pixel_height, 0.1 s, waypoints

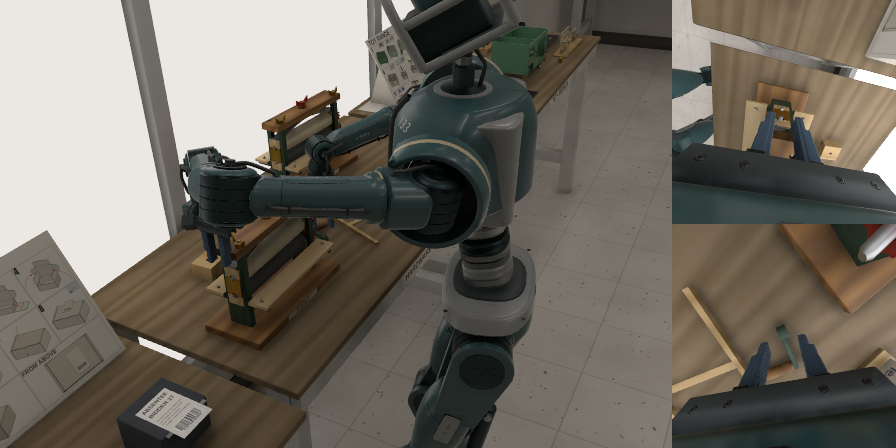R -87 937 1568, -3 100 -8, -88 -6 -47, 40. L -277 770 1178, 0 100 0, -86 0 50, 25. Base. Camera 986, -3 51 86, 100 5 0

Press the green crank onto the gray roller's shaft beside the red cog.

R321220050485545510500 L219256216 B500500500
